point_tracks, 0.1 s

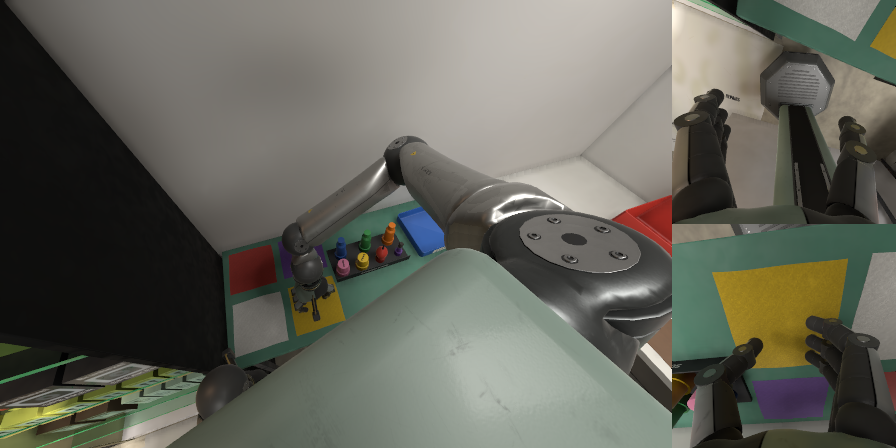R -68 235 759, 0 57 82, -96 24 -17, 50, tips 0 -34 145, 23 33 147, 0 33 147, -23 33 146. L -180 404 578, 0 58 82, 83 -45 32, 126, tips 0 76 145, 23 -74 147, 0 -74 147, -23 -74 147. Base. Camera 806, 0 -58 -82
0: (310.0, 283.7, 0.660)
1: (324.0, 294.5, 0.764)
2: (302.5, 301.0, 0.753)
3: (0.000, -0.034, 0.145)
4: (0.023, 0.033, 0.147)
5: (0.000, 0.033, 0.147)
6: (-0.023, 0.033, 0.146)
10: (244.2, 391.5, 0.480)
11: (287.1, 372.0, 0.601)
12: (230.1, 413.2, 0.554)
13: (0.000, 0.076, 0.145)
14: (0.023, -0.074, 0.147)
15: (0.000, -0.074, 0.147)
16: (-0.023, -0.074, 0.147)
base: (0.000, 0.000, 0.000)

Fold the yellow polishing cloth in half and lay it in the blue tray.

0: (310.4, 284.1, 0.664)
1: (324.2, 294.8, 0.768)
2: (302.6, 301.1, 0.757)
3: (0.000, -0.035, 0.145)
10: (244.2, 391.4, 0.480)
11: (287.1, 372.0, 0.601)
12: (230.1, 413.2, 0.554)
